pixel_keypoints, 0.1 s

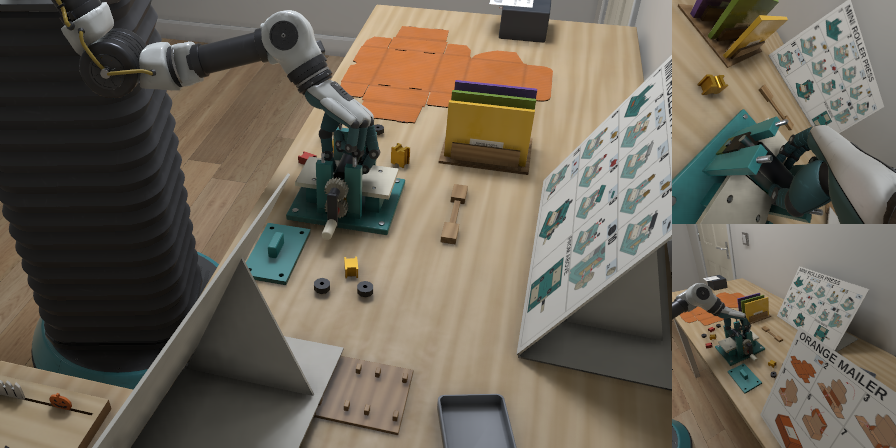R 15 -92 1167, -8 94 32, 97 15 -21, 27, tips 15 26 124, 24 68 125, 6 68 126, -10 40 66, -21 39 60. Base. Camera 720, -1 -79 -61

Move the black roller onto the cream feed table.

R515302500496410499521416500t500499500i500494500m500496500l500500500 B500500500
